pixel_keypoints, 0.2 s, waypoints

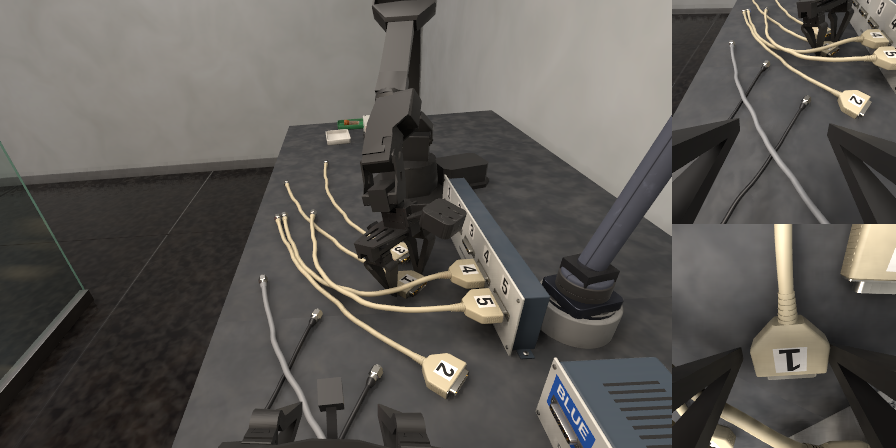R 115 93 597, 25 91 34, 72 -40 56, 62. L 3 164 309, 4 9 100, 100 0 -4, 66. Camera 414, -8 -85 -52

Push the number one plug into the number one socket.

R555483499556600506581568493 L494899503553791501453787502
